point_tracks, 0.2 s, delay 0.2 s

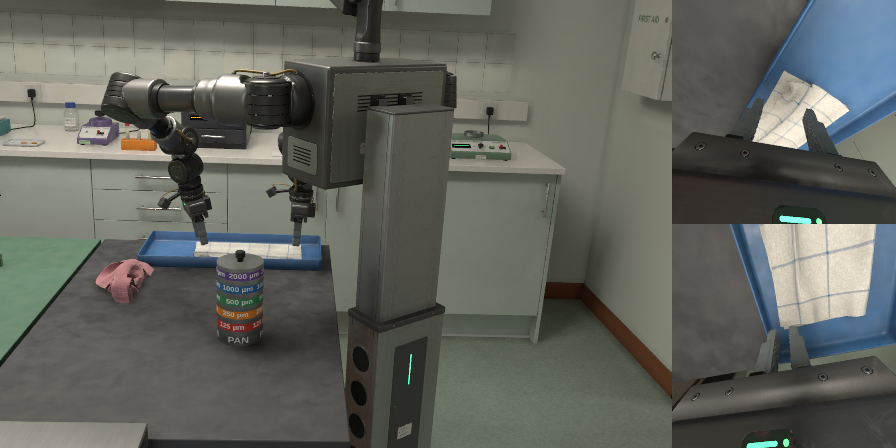R -114 47 2019, -11 95 30, -4 -31 95, 15. L -383 36 2007, 12 90 41, -40 -33 85, 55. Base. Camera 743, 5 -95 -30
0: (299.3, 199.4, 1.983)
1: (295.2, 241.6, 2.002)
2: (295.3, 237.6, 2.035)
10: (191.5, 196.7, 1.957)
11: (197.1, 231.1, 2.038)
12: (203.4, 240.2, 1.975)
base: (0.000, 0.000, 0.000)

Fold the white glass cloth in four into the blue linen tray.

0: (299.3, 199.4, 1.983)
1: (295.2, 241.6, 2.002)
2: (295.3, 237.6, 2.036)
10: (203.4, 197.6, 1.956)
11: (192.7, 232.7, 2.028)
12: (220.9, 239.5, 1.990)
